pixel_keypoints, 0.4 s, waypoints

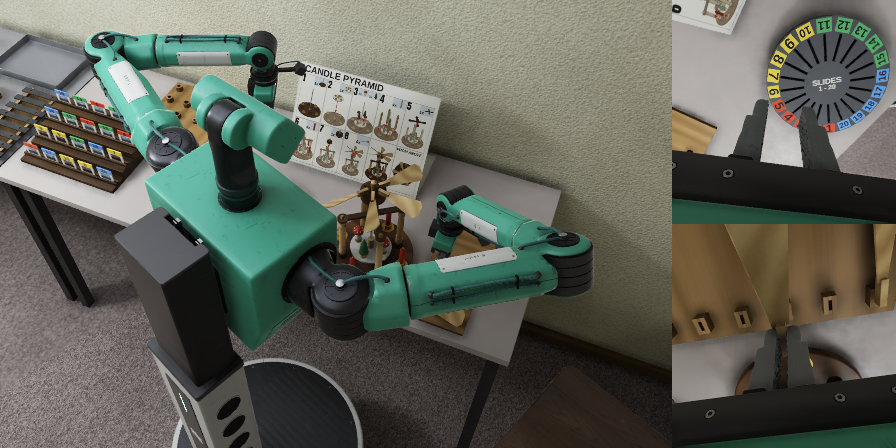R 267 80 1706, -4 61 79, -41 71 -57, 7. L -176 -286 1791, 1 64 77, -4 77 -64, 28. Base. Camera 1473, -1 -64 -77

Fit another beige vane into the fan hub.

R614415435606463437605472438 L429284500 B500500500
